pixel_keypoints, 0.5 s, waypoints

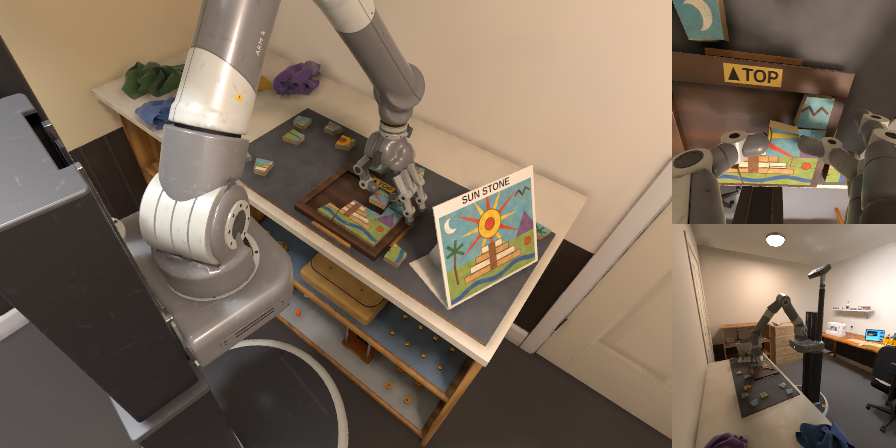R 116 -71 1016, -4 74 67, 80 42 -42, 32, tips 0 -29 158, 30 95 177, 0 26 160, -30 94 177. Base. Camera 1570, 3 -67 -74

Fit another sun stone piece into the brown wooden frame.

R549398502536455499548463505t500504499i500500500m500494498r500500500 B500500500
